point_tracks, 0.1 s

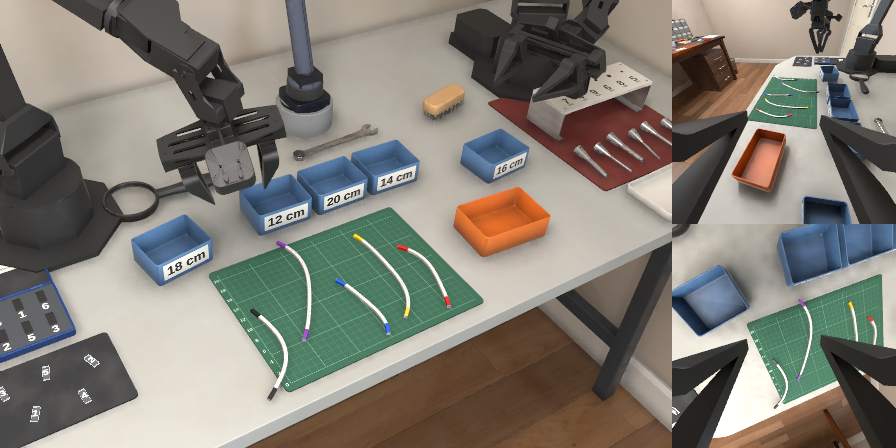R -126 -44 995, 12 65 75, 95 -30 11, 66. L 262 -195 1115, -68 68 -28, -68 -43 60, 66. Camera 773, 5 -75 -66
0: (214.6, 118.2, 0.905)
1: (204.3, 198.7, 0.990)
2: (268.9, 179.1, 0.999)
10: (567.4, 36.0, 1.148)
11: (493.8, 78.0, 1.141)
12: (542.7, 97.3, 1.089)

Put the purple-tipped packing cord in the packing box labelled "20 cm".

0: (222.6, 119.1, 0.920)
1: (212.8, 203.5, 0.998)
2: (274.3, 179.0, 1.015)
10: (567.3, 35.9, 1.148)
11: (493.8, 78.0, 1.141)
12: (542.7, 97.2, 1.089)
